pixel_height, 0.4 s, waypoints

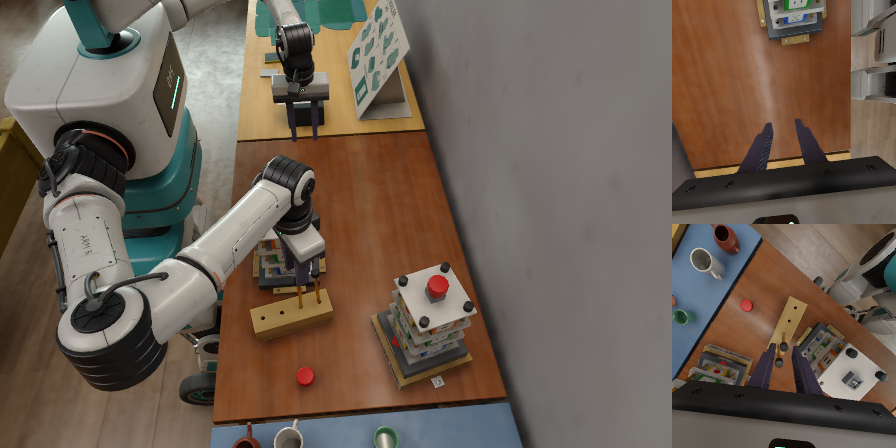R -82 723 443, -3 100 2, -55 -4 83, 30. L -88 752 867, 0 100 0, -100 0 -8, 41. Base. Camera 931, -1 79 61, 100 1 0

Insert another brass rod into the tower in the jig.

R297277181500501499500 L304134179 B500500500
